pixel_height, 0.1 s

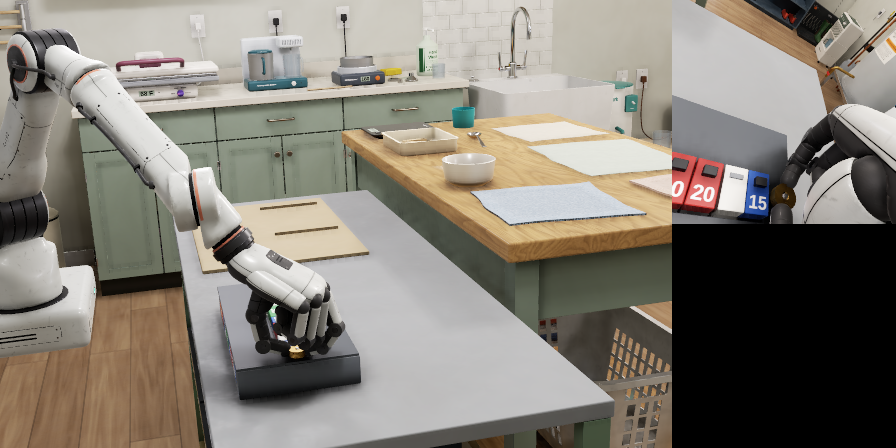R -86 552 1198, -1 100 0, 99 1 -16, 8, tips 23 45 154, 26 85 156, 9 64 89, -14 60 80, -31 60 72. Base. Camera 605, -1 27 96, 100 5 0

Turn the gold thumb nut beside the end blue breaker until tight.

R296357053500491500492t500502499i500498499m500500500r500500500l501500500 B500500500
